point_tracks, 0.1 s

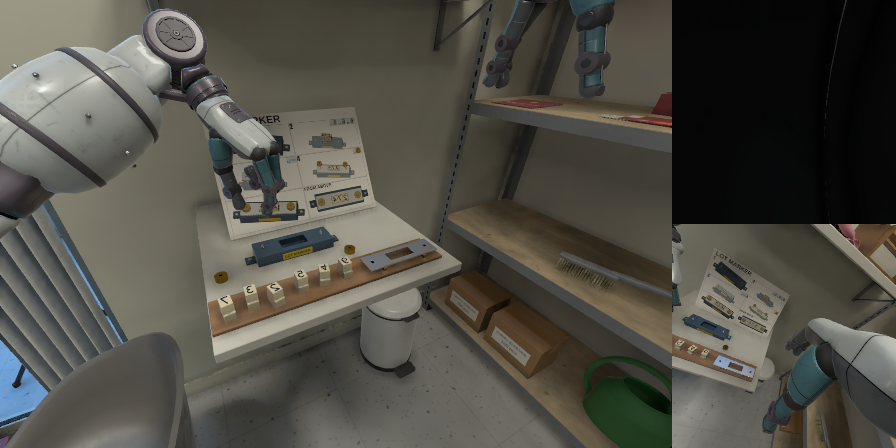R 266 -194 380, 0 86 51, -29 -49 82, 119, tips 21 -14 152, 30 130 154, 6 130 155. L -142 -36 491, 0 86 51, -92 -19 33, 21, tips 22 -28 153, 23 -85 155, 8 -54 93. Camera 397, 0 -86 -51
0: (574.1, -44.1, 0.319)
1: (589.7, 80.7, 0.322)
2: (496.1, 73.8, 0.437)
3: (0.021, -0.014, 0.152)
4: (0.030, 0.130, 0.154)
5: (0.006, 0.130, 0.155)
10: (240.4, 130.3, 0.430)
11: (242.5, 200.1, 0.498)
12: (262.5, 204.1, 0.484)
13: (0.022, -0.028, 0.153)
14: (0.023, -0.085, 0.155)
15: (0.008, -0.054, 0.093)

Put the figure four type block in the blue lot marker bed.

0: (575.0, -44.8, 0.318)
1: (590.3, 80.4, 0.322)
2: (496.4, 73.5, 0.436)
10: (271.4, 139.0, 0.437)
11: (272.9, 205.6, 0.508)
12: (286.1, 212.2, 0.487)
13: (0.022, -0.030, 0.153)
14: (0.023, -0.086, 0.155)
15: (0.008, -0.055, 0.093)
